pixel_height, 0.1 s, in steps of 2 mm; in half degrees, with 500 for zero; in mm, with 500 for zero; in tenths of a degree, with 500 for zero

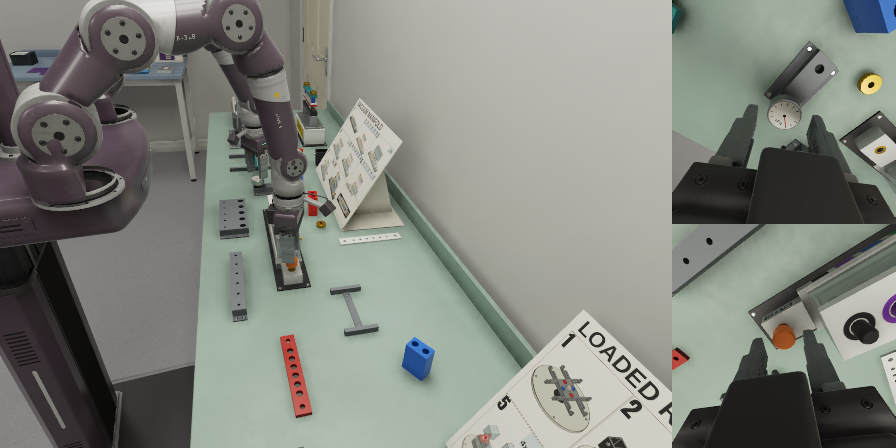R -82 553 762, 0 100 0, 11 0 99, 43. L -233 563 1206, 0 100 0, 69 0 -72, 58. Base. Camera 1436, 2 53 85, 100 -4 0

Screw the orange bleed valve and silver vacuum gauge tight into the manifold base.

R290253438 L256173433 B500500500
